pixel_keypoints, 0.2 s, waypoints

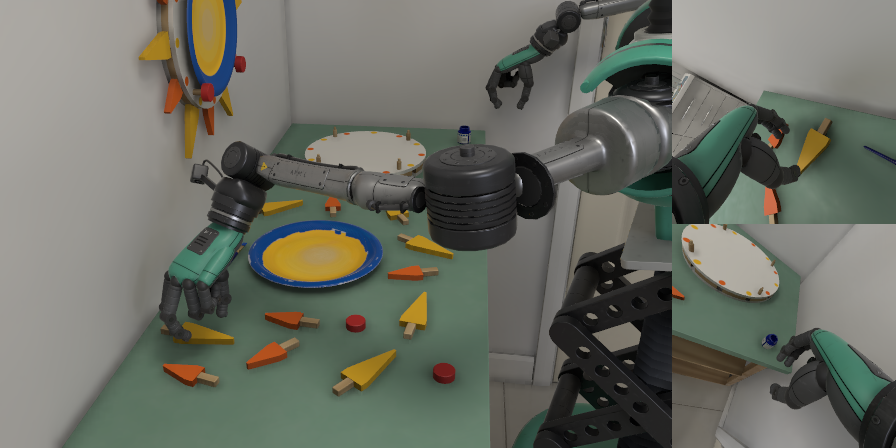R 398 -279 1605, 3 89 46, -92 -15 35, 34, tips 15 22 124, 24 72 126, 7 71 125, -10 40 66, -21 39 60. L -185 131 965, 7 91 41, 70 -34 63, 50, tips 15 -14 124, 24 -79 125, 6 -79 125, -10 -40 66, -21 -39 60. Base. Camera 603, -3 -89 -46

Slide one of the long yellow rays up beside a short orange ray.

R676240499682319500661316499t500500500i499500499m500501500r500500499l500500500 L363498544394602531352624543t500501500i500500500m500501500r500500498l499500499 B500500500
